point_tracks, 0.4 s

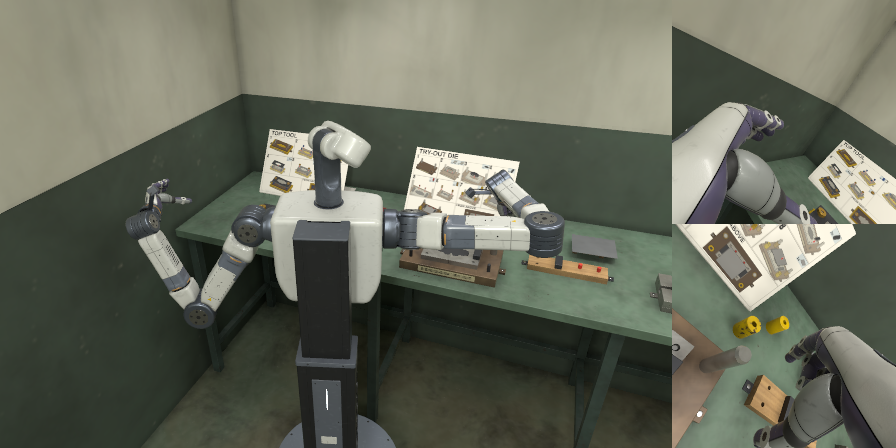R 594 -1 1762, 28 88 38, 39 -47 80, 55, tips 15 -1 125, 15 95 126, 6 43 74, -10 40 66, -21 39 60. L -515 -104 1659, 57 -21 80, 75 53 -40, 96, tips 15 12 123, 21 -106 124, 4 -106 125, -13 -107 122, -28 -104 102. Base. Camera 1075, -3 -87 -50
0: (502.4, 191.3, 1.716)
1: (506.7, 228.1, 1.732)
2: (509.3, 217.8, 1.792)
3: (0.015, -0.001, 0.125)
4: (0.015, 0.095, 0.126)
5: (0.006, 0.043, 0.074)
6: (-0.010, 0.040, 0.066)
7: (-0.021, 0.039, 0.060)
10: (143.6, 196.9, 1.563)
11: (187.1, 200.0, 1.636)
12: (164.7, 181.9, 1.682)
13: (0.015, 0.012, 0.123)
14: (0.021, -0.106, 0.124)
15: (0.004, -0.106, 0.125)
16: (-0.013, -0.107, 0.122)
17: (-0.028, -0.104, 0.102)
base: (0.000, 0.000, 0.000)

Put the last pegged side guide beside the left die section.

0: (537.6, 191.7, 1.703)
1: (538.4, 228.9, 1.723)
2: (540.2, 218.5, 1.783)
5: (0.006, 0.044, 0.073)
6: (-0.010, 0.040, 0.065)
7: (-0.021, 0.039, 0.059)
